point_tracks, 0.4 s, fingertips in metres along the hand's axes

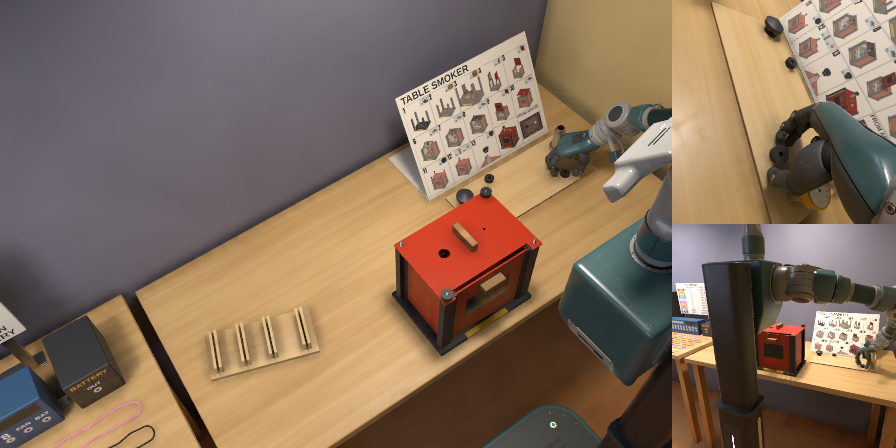R 616 -141 1835, 8 59 81, -98 -12 18, 36, tips 15 21 124, 24 72 125, 6 73 125, -10 40 66, -22 39 59. Base. Camera 1477, -9 -58 -81
0: (573.6, 139.8, 1.738)
1: (575.7, 171.6, 1.830)
2: (553.8, 169.4, 1.840)
3 thumb: (0.015, 0.021, 0.124)
4 index: (0.024, 0.072, 0.125)
5 middle: (0.006, 0.073, 0.125)
6 ring: (-0.010, 0.040, 0.066)
7 little: (-0.022, 0.039, 0.059)
base: (0.000, 0.000, 0.000)

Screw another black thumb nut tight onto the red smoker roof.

0: (573.7, 139.9, 1.739)
1: (574.4, 171.5, 1.831)
2: (555.1, 169.6, 1.840)
3 thumb: (0.015, 0.027, 0.124)
4 index: (0.024, 0.068, 0.125)
5 middle: (0.006, 0.068, 0.125)
7 little: (-0.021, 0.039, 0.059)
